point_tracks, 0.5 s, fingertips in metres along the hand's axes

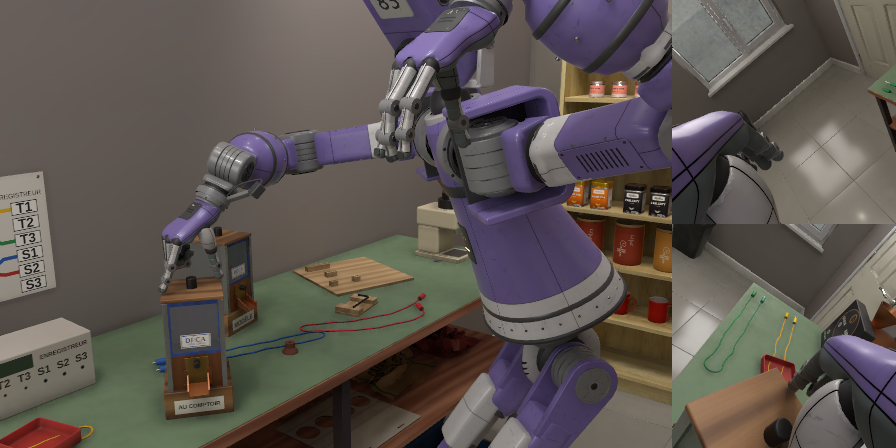R -260 99 1210, -1 97 23, -73 15 -66, 69, tips 15 -11 123, 15 102 125, 6 43 74, -10 40 66. L 94 -86 706, 1 97 23, 77 -16 62, 96, tips 15 12 123, 21 -106 124, 4 -106 125, -13 -107 122. Base. Camera 611, -2 -97 -23
0: (186.8, 212.8, 1.182)
1: (211.1, 273.2, 1.239)
2: (167.4, 283.6, 1.180)
3 thumb: (0.015, -0.011, 0.123)
4 index: (0.015, 0.102, 0.125)
5 middle: (0.006, 0.043, 0.074)
6 ring: (-0.010, 0.040, 0.066)
10: (427.3, 21.0, 0.678)
11: (461.3, 136.3, 0.742)
12: (385.2, 145.7, 0.670)
13 thumb: (0.015, 0.012, 0.123)
14 index: (0.021, -0.106, 0.124)
15 middle: (0.004, -0.106, 0.125)
16 ring: (-0.013, -0.107, 0.122)
base: (0.000, 0.000, 0.000)

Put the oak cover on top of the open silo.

0: (188.2, 197.9, 1.178)
1: (213.0, 259.2, 1.236)
2: (168.3, 269.1, 1.175)
3 thumb: (0.015, -0.013, 0.123)
4 index: (0.015, 0.106, 0.123)
10: (427.4, 20.8, 0.678)
11: (461.4, 136.2, 0.742)
12: (385.4, 145.5, 0.670)
